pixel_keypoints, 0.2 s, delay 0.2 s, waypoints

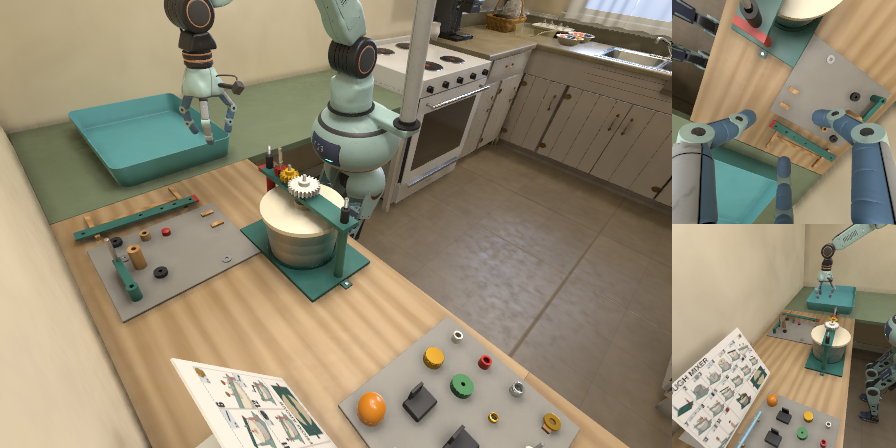R -305 -226 831, -5 79 61, -73 39 -57, 72, tips 0 -44 147, 38 22 146, -38 22 147. Base. Camera 661, 7 -76 -64

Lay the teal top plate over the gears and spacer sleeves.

R323304533356377504315378552t500500500i500500500m500500500 B500500500
